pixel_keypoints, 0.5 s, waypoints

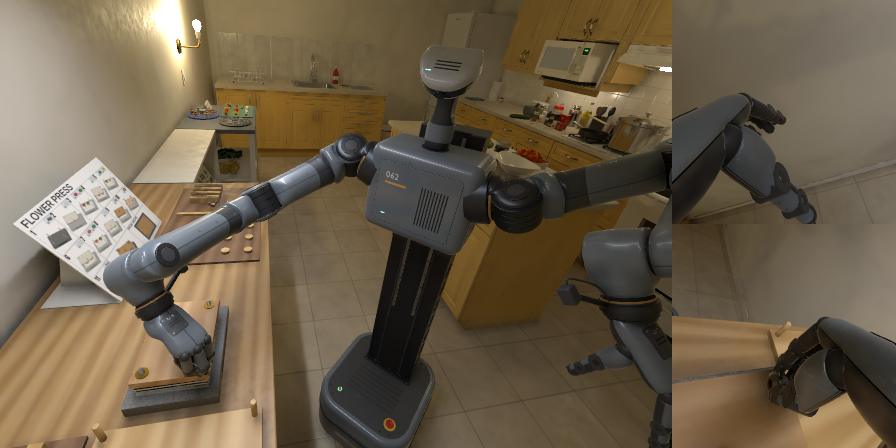R -283 279 637, -8 85 52, 86 33 -40, 11, tips 17 32 124, 25 60 125, 6 59 125, -13 40 66. L 410 263 458, -8 84 53, -42 -51 75, 96, tips 17 13 122, 29 -106 123, 6 -107 125, -18 -107 121. Camera 1548, 8 -85 -53

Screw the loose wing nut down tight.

R351642501357699498364706505t503531486i498480493m500483492r500500497 L828690500
